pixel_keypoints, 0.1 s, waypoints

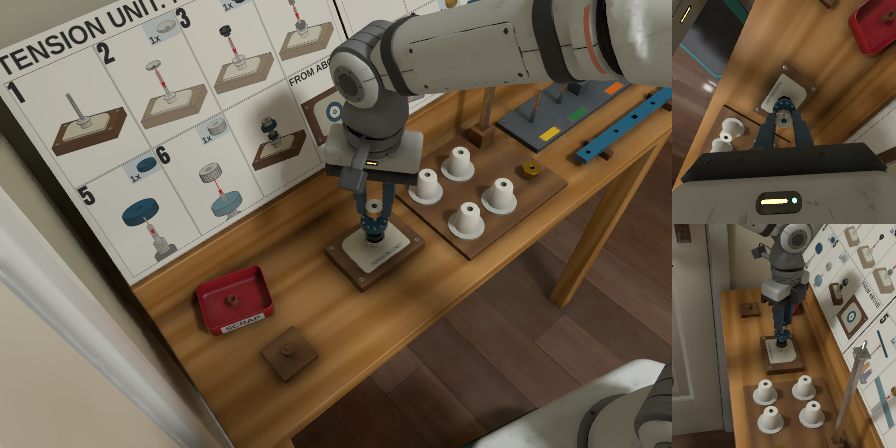R 51 -26 722, 6 60 80, -98 -13 17, 24. Camera 676, -6 -60 -80

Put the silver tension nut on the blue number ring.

R536378507549476508525471505
